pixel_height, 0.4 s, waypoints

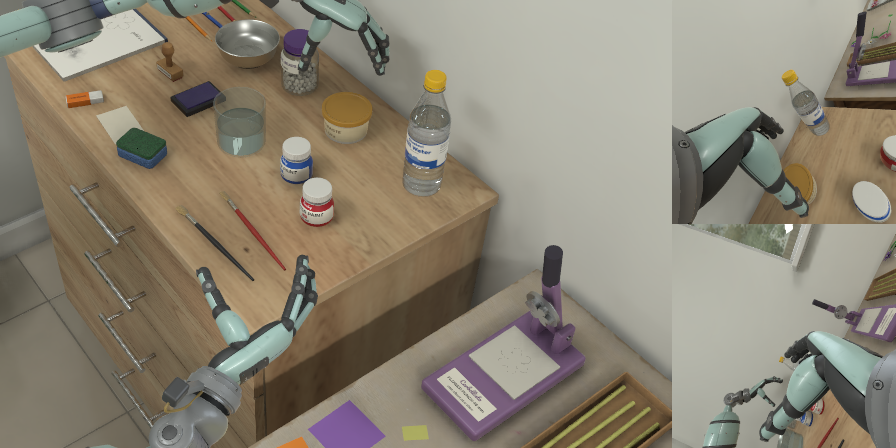R -68 870 769, -16 -30 94, 99 1 17, 96, tips 15 -13 123, 21 106 124, 4 106 125, -13 107 122. L 40 894 1217, 3 100 -1, -100 3 3, 96, tips 15 13 123, 21 -106 124, 4 -106 125, -13 -107 122. Camera 1061, 2 71 70, 100 -3 0

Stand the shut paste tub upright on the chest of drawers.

done
